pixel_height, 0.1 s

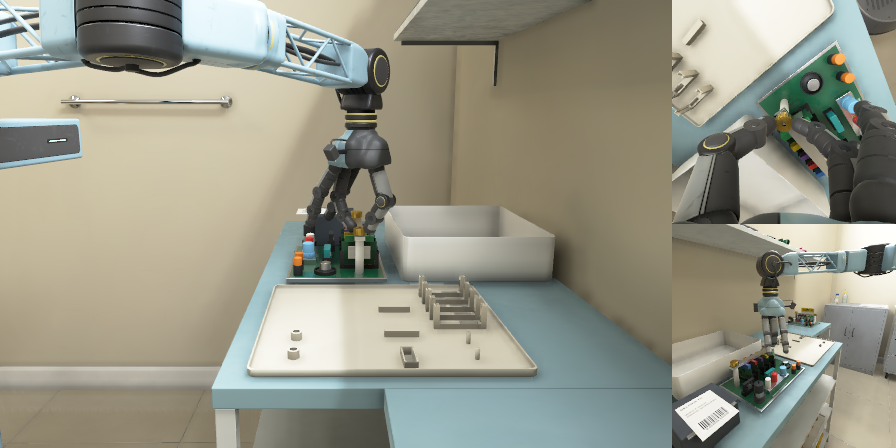R 46 207 1042, 0 100 0, -76 0 64, 20, tips 0 -23 175, 30 99 175, 0 20 178, -30 105 172. Camera 321, 0 20 98, 100 0 0

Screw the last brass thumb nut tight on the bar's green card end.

R359221113500542500485t500509497i500497502m500483493r500502499
